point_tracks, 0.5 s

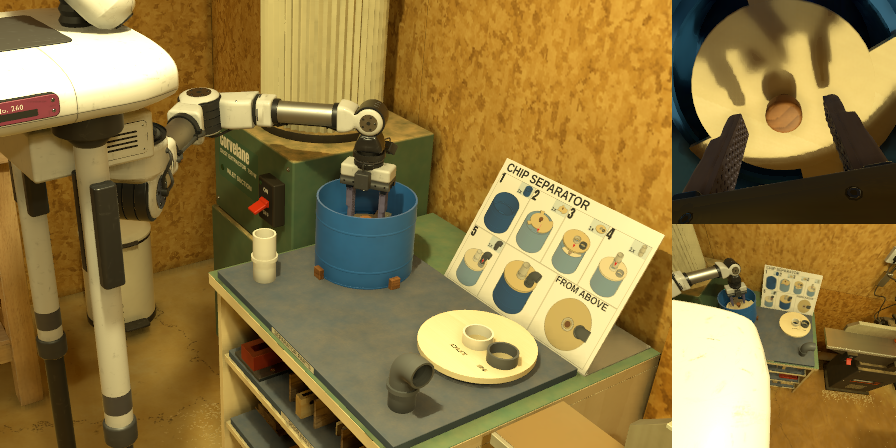R 66 -21 1874, -3 89 45, 93 20 -32, 60. Base. Camera 963, 4 -89 -45
0: (367.8, 163.0, 1.820)
1: (348.2, 210.0, 1.887)
2: (382.1, 217.0, 1.861)
base: (0.000, 0.000, 0.000)

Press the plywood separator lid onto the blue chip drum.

0: (382.9, 133.5, 1.745)
1: (361.5, 184.3, 1.808)
2: (398.2, 189.7, 1.790)
